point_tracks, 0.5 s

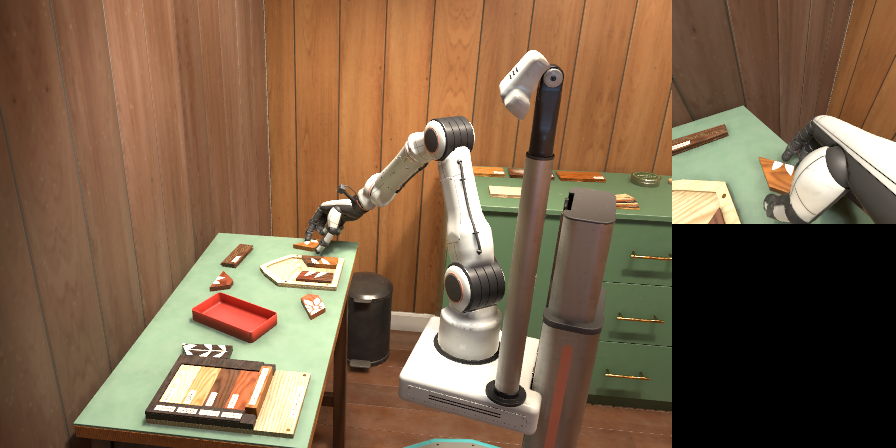R -70 59 2008, -51 85 12, -42 -37 83, 41, tips 23 23 177, 22 110 178, 9 62 105, -14 57 94, -30 55 84. Base. Camera 874, 1 -92 -40
0: (332.4, 209.6, 1.995)
1: (317.1, 245.0, 1.983)
2: (309.6, 237.6, 2.034)
3: (0.023, 0.023, 0.177)
4: (0.022, 0.110, 0.178)
5: (0.009, 0.062, 0.105)
6: (-0.014, 0.057, 0.094)
7: (-0.030, 0.055, 0.084)
base: (0.000, 0.000, 0.000)

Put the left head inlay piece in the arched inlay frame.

0: (332.1, 209.2, 1.993)
1: (315.0, 242.9, 1.995)
2: (311.1, 239.0, 2.021)
3: (0.021, 0.032, 0.176)
4: (0.022, 0.099, 0.177)
6: (-0.014, 0.057, 0.093)
7: (-0.030, 0.056, 0.084)
